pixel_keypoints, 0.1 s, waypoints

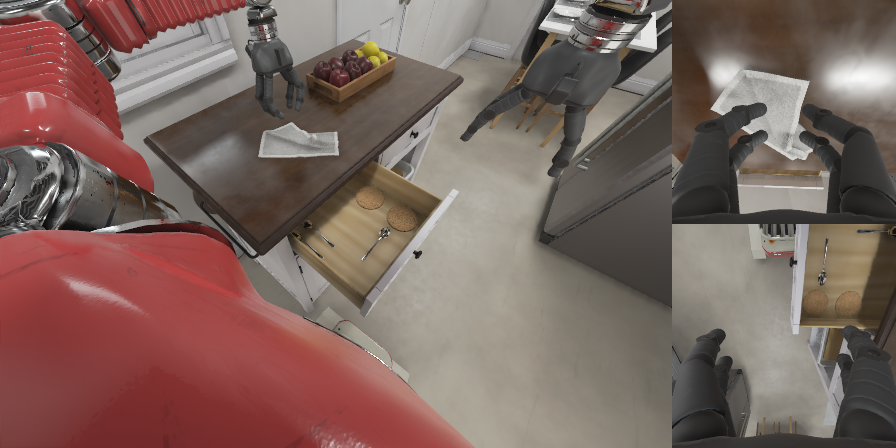R 312 -139 396, 0 54 84, -79 -52 33, 126, tips 18 -74 147, 18 74 147, -18 74 147, -18 -74 147. L -138 -313 607, 11 65 75, 68 -60 42, 39, tips 18 28 147, 18 -27 147, -18 -27 147, -18 27 147. Camera 1320, 0 -54 -84

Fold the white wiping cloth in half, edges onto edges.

R734269501720409500633359500 L439266563460335543445344554t500500500i500500500m500500500r500500500
